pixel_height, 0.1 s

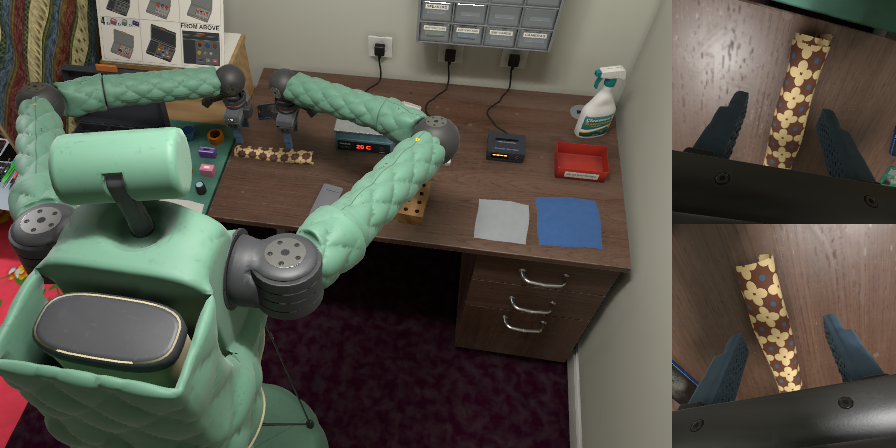R -202 1374 1336, 0 100 0, -18 0 -98, 66. L -358 1375 1365, 0 100 0, 18 -1 98, 60. Base. Camera 1673, -4 81 59, 100 5 0

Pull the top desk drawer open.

R289134319500500500500 L239129319500500500500 B500500500
